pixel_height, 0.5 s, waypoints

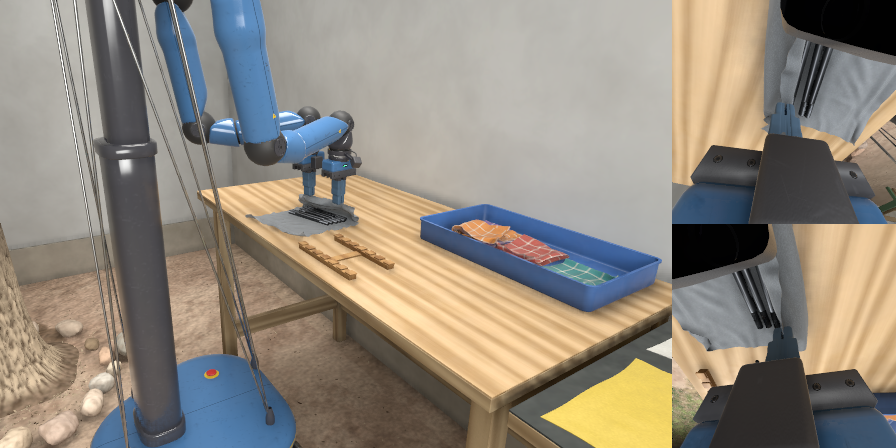R 12 407 1411, -1 100 1, 74 0 68, 2. L -78 406 1502, 1 100 -1, -69 0 -72, 1. Base. Camera 478, 0 32 95, 100 -1 0

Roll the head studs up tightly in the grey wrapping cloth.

R345194080500503500498 L317186081500505500499 B500500500
